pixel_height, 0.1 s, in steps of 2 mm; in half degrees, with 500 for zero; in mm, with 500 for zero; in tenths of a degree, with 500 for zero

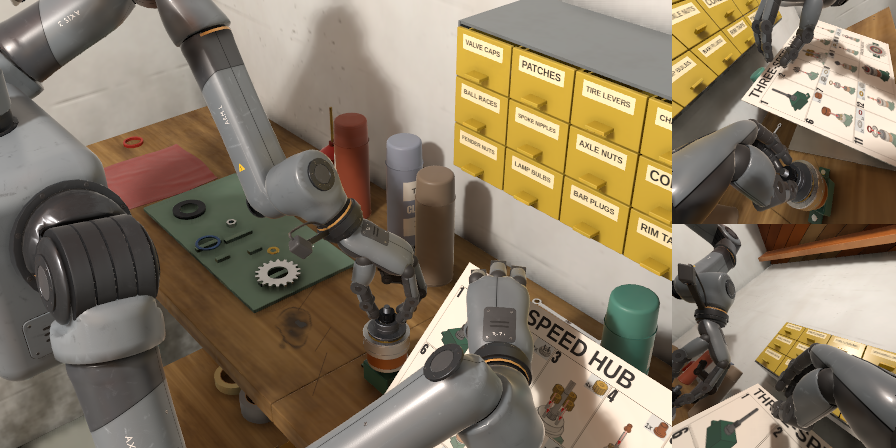R 150 649 815, 16 56 81, 8 -83 55, 12, tips 17 32 124, 25 61 124, 6 61 124, -14 61 121. L 35 748 931, 1 100 0, -99 1 10, 21, tips 16 -28 124, 25 -66 125, 6 -65 125, -13 -40 67. Base. Camera 1780, -3 54 84, 100 5 0

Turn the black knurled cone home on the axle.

R486301565t500500500i500500500m500499500r500500500 L387310516500445500499t500500500i500501500m500500500r500499500 B500500500
